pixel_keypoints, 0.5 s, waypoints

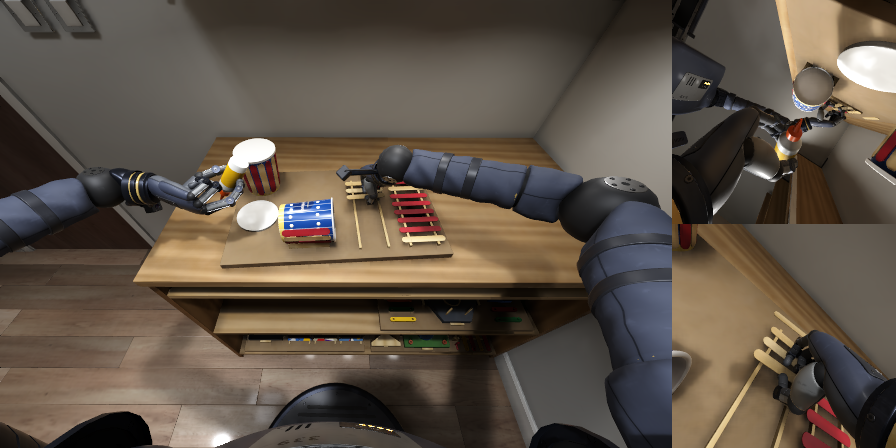R 88 -77 707, -1 62 78, -15 -77 62, 4, tips 17 33 106, 18 60 108, 6 43 70, -10 40 62, -21 40 56. L -215 -95 509, 76 -58 29, -63 -76 14, 29, tips 15 -23 125, 24 -67 125, 6 -69 126, -10 -43 55, -22 -42 50. Base. Head 1 50. Camera 522, 0 -64 -77

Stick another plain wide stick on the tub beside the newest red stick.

R539396308533454355531447347t500504498i501496498m500500494r500501494l500501496 L341479499391421497400440501t500490498i499505499m500505499r500500500l500500500 E499500
